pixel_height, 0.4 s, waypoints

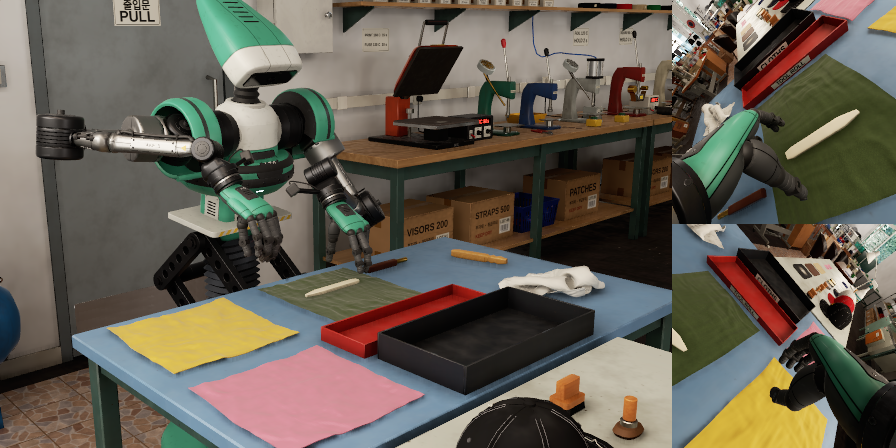R -156 408 1471, 0 100 0, 86 0 -51, 40, tips 15 20 124, 21 74 126, 4 74 126, -12 75 122, -27 77 109. L 18 503 1713, -1 100 0, -66 0 75, 96, tips 16 11 123, 23 -104 125, 6 -102 126, -10 -40 66, -21 -39 59. Base. Camera 555, 0 23 97, 100 1 0

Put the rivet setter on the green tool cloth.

R258251147500500500501t500500500i500500500m500500500r500500500l500500500 L347260054500500500491t500492501i500511500m500505499r500500500l500500500
